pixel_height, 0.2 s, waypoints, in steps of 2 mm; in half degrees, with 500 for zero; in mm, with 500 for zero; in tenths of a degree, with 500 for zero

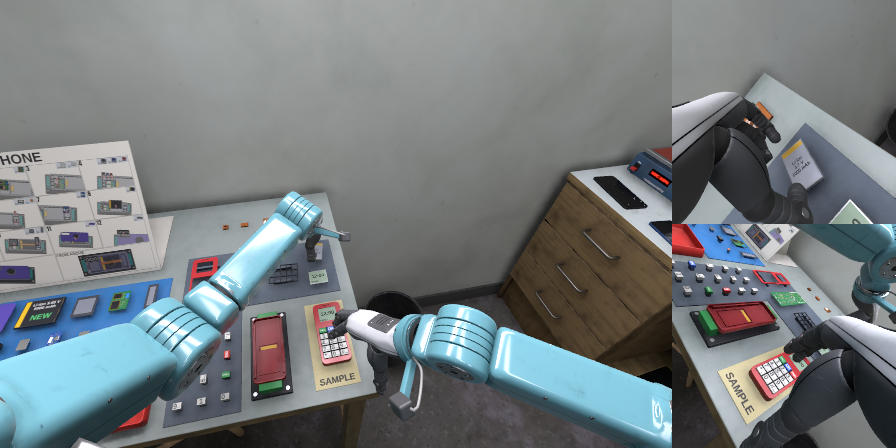R 34 547 228, -17 98 -7, -63 -6 77, 96, tips 15 -12 123, 21 106 124, 4 106 125. L -52 600 522, 0 100 -2, -1 -2 -100, 34, tips 15 -13 110, 15 -81 111, 6 -44 74. Base. Camera 1455, 0 71 71, 100 0 0

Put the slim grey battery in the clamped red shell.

R355358454500501499500 L314247424500501500501t500501502i500499502m500500500 B500500500
